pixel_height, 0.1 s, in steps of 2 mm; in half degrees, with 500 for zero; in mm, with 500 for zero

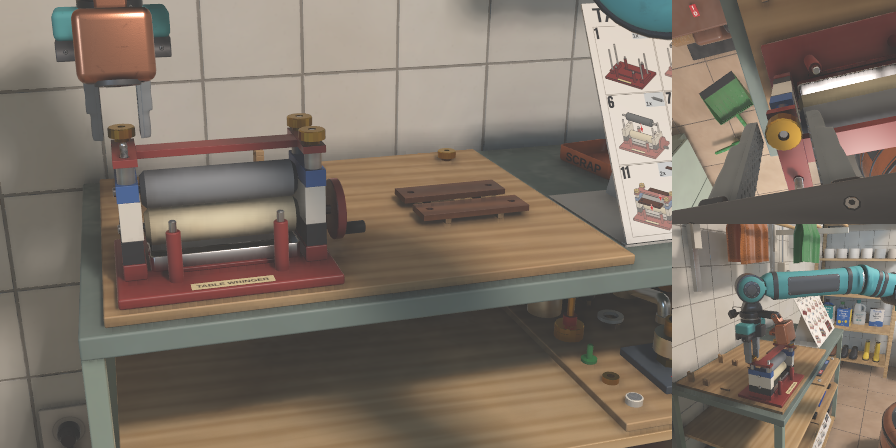R -225 221 883, 0 100 0, 97 0 25, 37. Camera 1149, 0 35 94, 100 1 0

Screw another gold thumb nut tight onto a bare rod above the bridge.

R120125464500449499500
